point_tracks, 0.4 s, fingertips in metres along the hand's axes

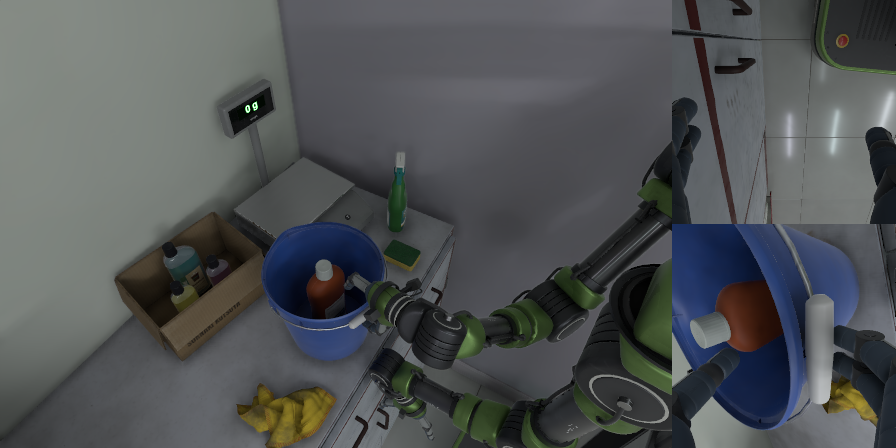R 52 168 931, -37 16 92, 53 84 6, 71, tips 0 -44 145, 12 43 147, -12 44 147. L 194 533 1206, 6 67 74, 79 43 -45, 126, tips 0 75 145, 12 -74 147, -12 -74 147. Camera 2064, -5 -67 -74
0: (386.2, 302.4, 0.821)
1: (348.1, 284.3, 0.928)
2: (370.8, 320.1, 0.934)
3 thumb: (0.000, -0.044, 0.145)
4 index: (0.012, 0.043, 0.147)
5 middle: (-0.012, 0.044, 0.147)
10: (408.7, 401.1, 1.117)
11: (429.2, 434.4, 1.173)
12: (383.5, 401.0, 1.239)
13 thumb: (0.000, 0.075, 0.145)
14 index: (0.012, -0.074, 0.147)
15 middle: (-0.012, -0.074, 0.147)

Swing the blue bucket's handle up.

0: (385.9, 290.5, 0.793)
1: (346.6, 273.3, 0.901)
2: (369.9, 310.2, 0.906)
3 thumb: (0.000, -0.045, 0.145)
5 middle: (-0.012, 0.043, 0.147)
10: (408.9, 401.2, 1.117)
11: (429.3, 434.5, 1.173)
12: (383.6, 401.1, 1.238)
